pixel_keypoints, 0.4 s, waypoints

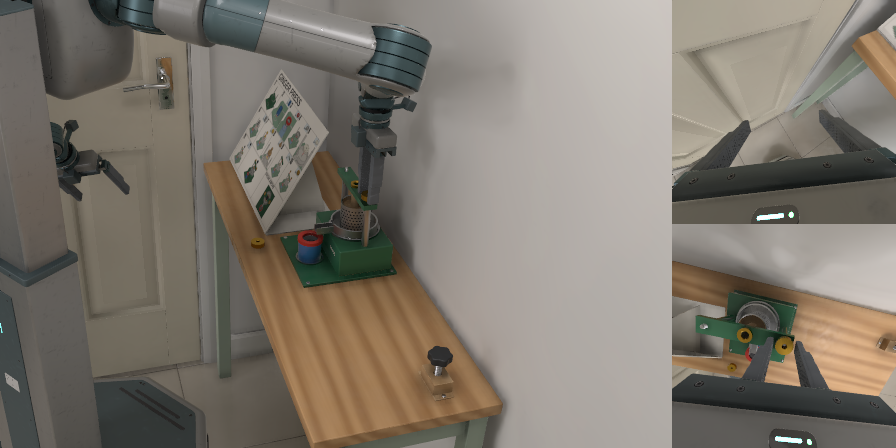R 71 -68 1758, -6 85 52, 38 50 -78, 40. L -624 -85 2144, 25 45 86, 97 -12 -22, 128. Base. Camera 1059, 5 -85 -52

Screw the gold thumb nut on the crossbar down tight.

R536379499520446494543459505 L243417500 B500500500
